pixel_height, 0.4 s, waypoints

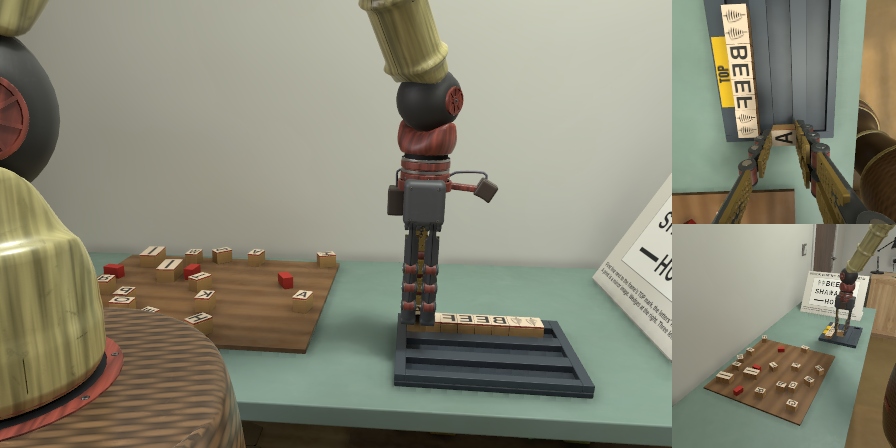R 114 309 771, -2 100 0, -13 0 -99, 33. Base. Camera 386, 0 25 97, 100 0 0

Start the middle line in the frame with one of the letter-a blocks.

R419304077499500499491 B500500500
